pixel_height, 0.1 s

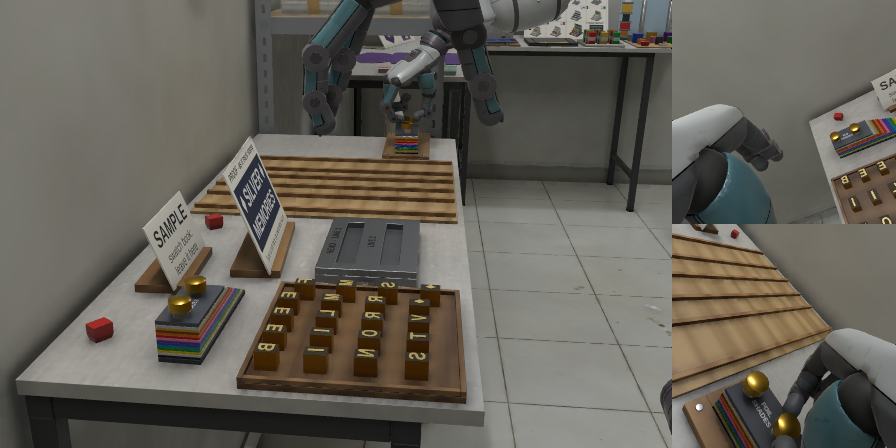R 153 349 1639, -2 100 0, -92 -2 -40, 10, tips 24 35 133, 26 76 135, 9 54 91. L 61 124 644, 0 100 0, 100 0 5, 119, tips 22 14 152, 30 -130 154, 6 -130 154. Base. Camera 415, 0 34 94, 100 0 0

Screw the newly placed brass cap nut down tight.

R405122067500526500490t501509497i501493497m500500496 L407106291500500500500 B500500500
